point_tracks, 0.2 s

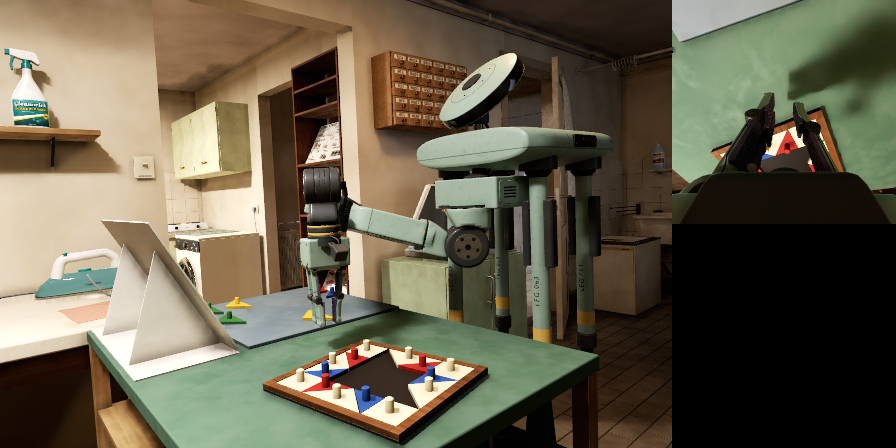R -16 173 865, 4 100 6, 92 -6 38, 24. Base. Camera 294, -5 -100 -6
0: (324.0, 251.0, 0.858)
1: (316.1, 314.6, 0.856)
2: (337.2, 311.4, 0.873)
base: (0.000, 0.000, 0.000)

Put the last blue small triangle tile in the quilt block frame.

0: (324.7, 247.2, 0.920)
1: (317.9, 306.6, 0.918)
2: (337.3, 303.5, 0.936)
